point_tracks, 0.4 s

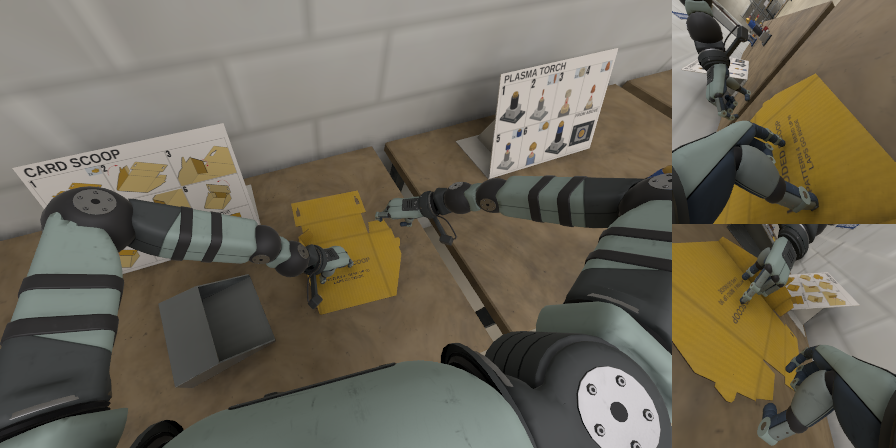R 150 -3 741, -16 36 92, -97 -21 -9, 32, tips 13 9 93, 13 70 94, 5 36 62, -8 33 55. L 3 125 693, 1 53 85, -85 46 -27, 49, tips 12 3 105, 12 -79 106, 5 -37 56, -9 -36 50. Base. Head -13 58. Camera 666, 0 -53 -85
0: (407.5, 203.3, 0.630)
1: (398.5, 223.7, 0.743)
2: (380.6, 219.7, 0.738)
3: (0.013, 0.009, 0.093)
4: (0.013, 0.070, 0.094)
5: (0.005, 0.036, 0.062)
6: (-0.008, 0.033, 0.055)
10: (335.9, 251.1, 0.590)
11: (324.8, 278.3, 0.683)
12: (347.3, 264.8, 0.702)
13: (0.012, 0.003, 0.105)
14: (0.012, -0.079, 0.106)
15: (0.005, -0.037, 0.056)
16: (-0.009, -0.036, 0.050)
base: (0.000, 0.000, 0.000)
head: (-0.230, 1.010)

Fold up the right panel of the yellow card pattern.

0: (404.9, 207.5, 0.647)
1: (394.8, 226.5, 0.760)
2: (380.7, 223.4, 0.756)
3: (0.013, 0.014, 0.092)
4: (0.013, 0.065, 0.092)
5: (0.005, 0.036, 0.061)
6: (-0.008, 0.034, 0.053)
10: (335.1, 253.4, 0.599)
11: (324.4, 279.8, 0.691)
12: (345.8, 267.1, 0.710)
13: (0.013, 0.001, 0.106)
14: (0.013, -0.079, 0.106)
16: (-0.009, -0.035, 0.050)
